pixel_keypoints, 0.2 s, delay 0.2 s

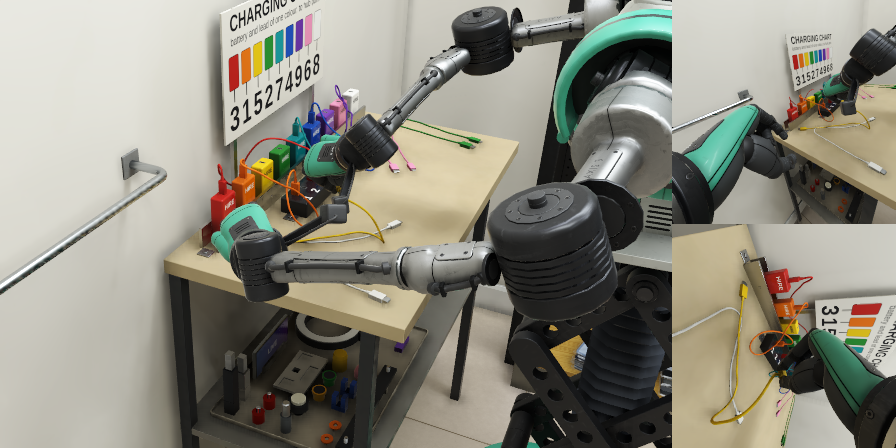R -1 -62 1382, 24 37 90, -90 -25 34, 0, tips 3 33 125, 17 50 125, 6 44 66, -10 42 58, -22 41 53. L -90 36 1100, 17 39 91, 52 75 -41, 15, tips 15 -26 124, 15 -68 125, 6 -43 74, -10 -40 66, -21 -39 59. Base. Camera 744, 4 -87 -50

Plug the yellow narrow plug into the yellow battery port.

R475455500502479504491475503t510514497i501493497m500500501r500500501l501499501 L411486500441553499427521501t500500500i499500500m500500499r500500500l501500499 B500500500
